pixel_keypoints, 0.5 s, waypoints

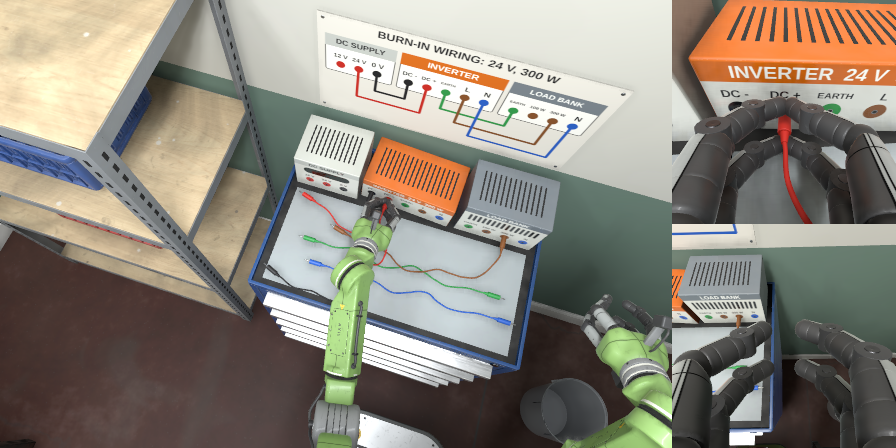R 490 155 827, 23 -44 87, 95 29 -11, 18, tips 18 -17 146, 18 17 147, -18 17 146, -18 -17 147. L 122 -42 1184, 34 -62 70, 92 36 -13, 0, tips 18 6 145, 18 -4 145, -18 -6 145, -18 5 145. Base. Camera 1141, 1 -36 -93

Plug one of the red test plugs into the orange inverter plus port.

R795699500762623500786635500t500500500i500500500m500500501r500500501 L533520499554479498539470501t500513501i500485501m500486502r500515501 B500500500
